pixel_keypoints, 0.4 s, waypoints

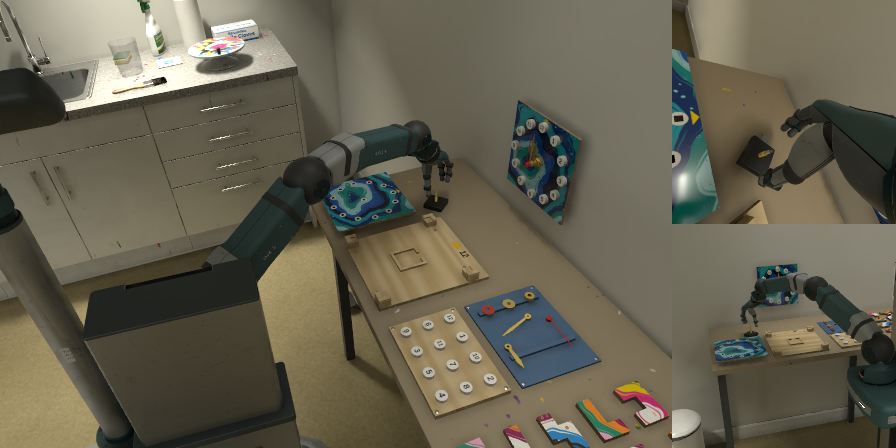R 285 -111 1432, 15 81 56, 62 -52 59, 72, tips 15 3 125, 21 91 126, 4 90 125. Base. Camera 872, -9 -79 -61

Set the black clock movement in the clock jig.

R595409524588477520606452524t500499500i500500500m500500500
